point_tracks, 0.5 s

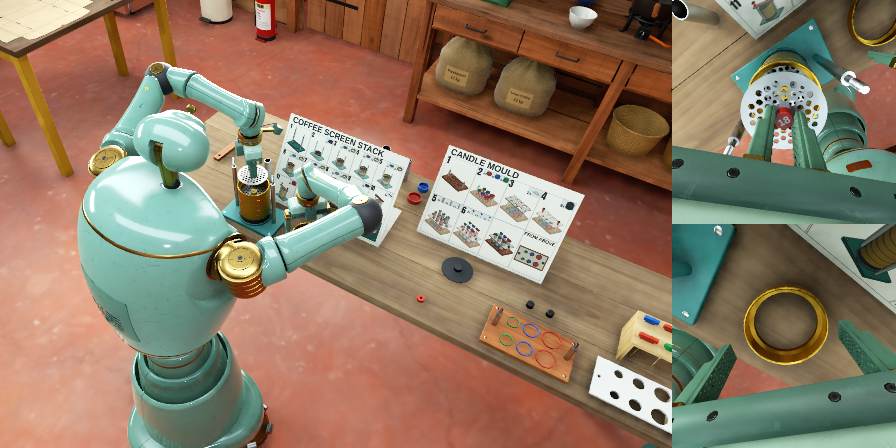R -91 10 1653, -7 67 74, 95 -19 26, 110. L -254 -162 1602, -7 67 74, 27 73 -63, 19. Base. Camera 1290, 7 -67 -74
0: (306.9, 199.2, 1.565)
1: (285.8, 230.2, 1.636)
2: (325.6, 222.3, 1.670)
10: (249.7, 138.9, 1.513)
11: (252.7, 174.1, 1.590)
12: (250.6, 165.6, 1.615)
base: (0.000, 0.000, 0.000)

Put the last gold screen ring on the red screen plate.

0: (307.0, 199.2, 1.564)
1: (285.8, 230.2, 1.636)
2: (325.6, 222.4, 1.669)
10: (249.5, 146.3, 1.533)
11: (252.5, 178.7, 1.616)
12: (251.4, 174.3, 1.629)
